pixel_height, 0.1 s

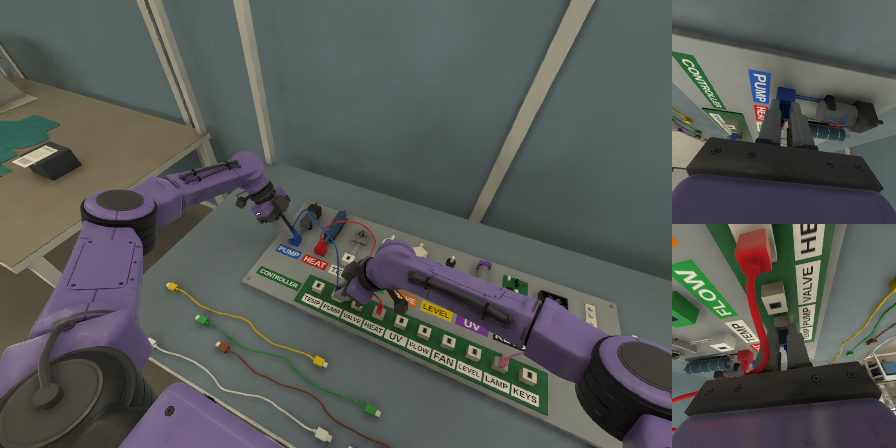R 16 640 371, -45 86 22, -43 0 -90, 15. L -129 638 563, 46 86 -22, 43 0 90, 15. Base. Camera 691, 0 73 68, 100 0 0

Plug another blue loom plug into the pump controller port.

R342290054500500499485 L289230056500500501485 B500500500
